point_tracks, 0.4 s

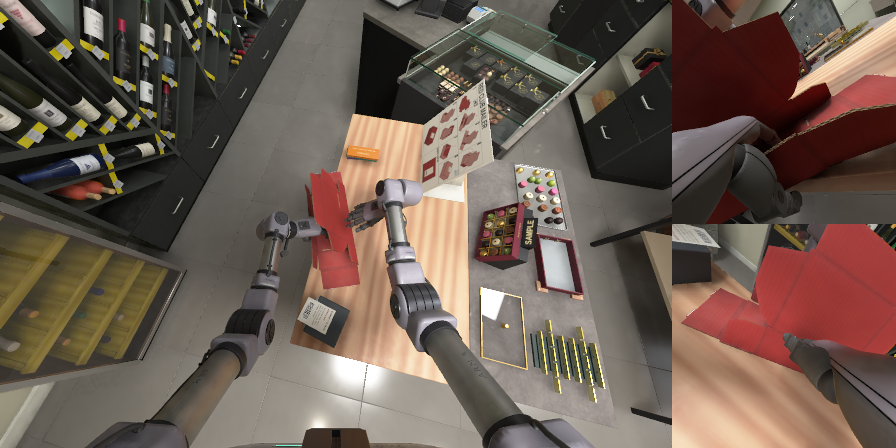R 147 8 850, 22 46 86, -97 -3 26, 31, tips 55 104 74, 30 144 96, 5 156 99, -20 144 98, -44 122 85. L -66 54 896, 28 31 91, -92 36 16, 40, tips 15 -19 124, 23 -75 125, 5 -74 125, -13 -74 122, -34 -75 110. Base. Head 0 66. Camera 1729, 0 -41 -91
0: (371.5, 208.9, 0.746)
1: (380.8, 225.3, 0.843)
2: (367.1, 224.9, 0.856)
3: (0.055, 0.104, 0.074)
4: (0.030, 0.144, 0.096)
5: (0.005, 0.156, 0.099)
6: (-0.020, 0.144, 0.098)
7: (-0.044, 0.122, 0.085)
10: (306.9, 227.8, 0.787)
11: (311.7, 239.1, 0.901)
12: (325.5, 233.7, 0.891)
13: (0.015, -0.019, 0.124)
14: (0.023, -0.075, 0.125)
15: (0.005, -0.074, 0.125)
16: (-0.013, -0.074, 0.122)
17: (-0.034, -0.075, 0.110)
base: (0.000, 0.000, 0.000)
head: (0.001, 1.153)

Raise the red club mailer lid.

0: (358.8, 210.1, 0.757)
1: (374.4, 224.7, 0.845)
2: (361.7, 225.2, 0.865)
4: (0.030, 0.143, 0.097)
5: (0.005, 0.153, 0.102)
7: (-0.044, 0.122, 0.086)
10: (307.7, 228.9, 0.792)
11: (311.6, 240.5, 0.906)
12: (326.0, 235.0, 0.897)
13: (0.015, -0.018, 0.124)
15: (0.005, -0.080, 0.129)
17: (-0.034, -0.074, 0.110)
head: (-0.001, 1.153)
